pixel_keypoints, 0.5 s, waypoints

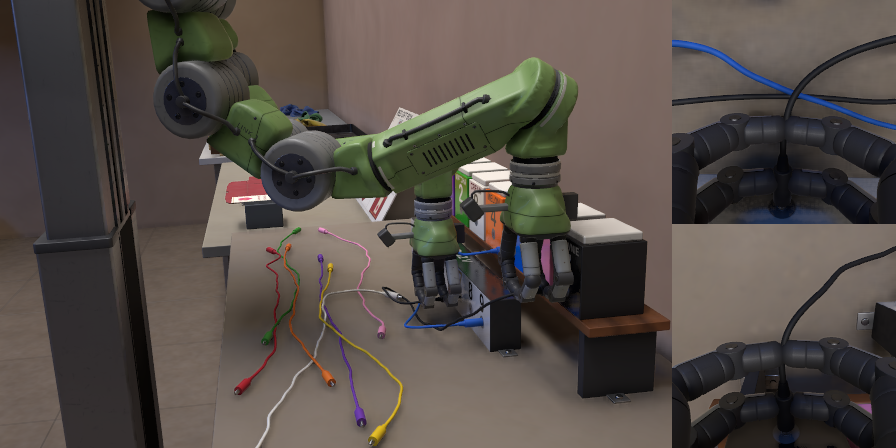R 248 95 915, 5 97 24, -10 -24 97, 0, tips 18 -6 130, 18 6 130, -18 10 129, -18 -10 129. L 163 133 1186, 5 97 24, -12 -24 96, 0, tips 19 6 130, 18 -6 131, -18 -11 129, -18 10 129. Base. Camera 447, -5 -97 -24

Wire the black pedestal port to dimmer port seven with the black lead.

R706471501707612501701604501t500519484i500471475m500472478r500528477 L604512500604613502608620498t500482484i500529474m500528479r500472478 B500500500
